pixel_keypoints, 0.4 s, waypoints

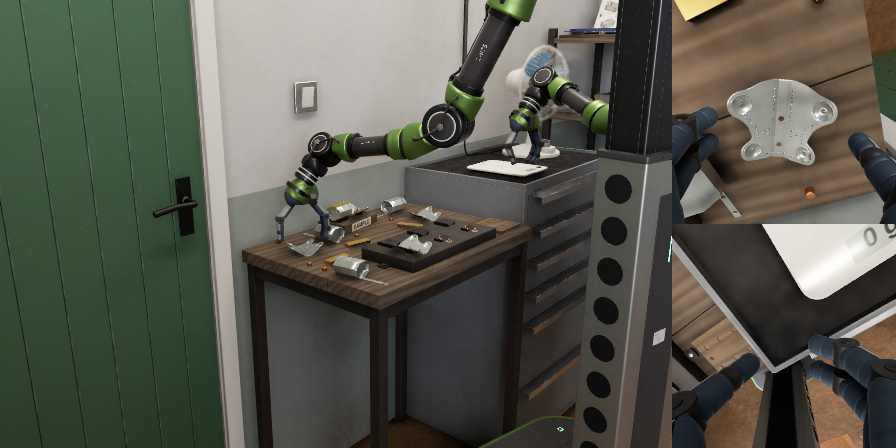R 566 -198 1967, 2 96 28, 95 -10 29, 39, tips 0 -29 145, 12 28 146, -12 28 146. L -89 28 1732, 2 96 28, -94 11 -33, 105, tips 0 62 145, 12 -60 146, -12 -61 146. Base. Camera 558, -2 -96 -28

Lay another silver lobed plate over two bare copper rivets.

R686342500676403501691400499t500500500i500499500m500499500 L465467507443536505490526507t500501500i500500500m500500500 B500500500
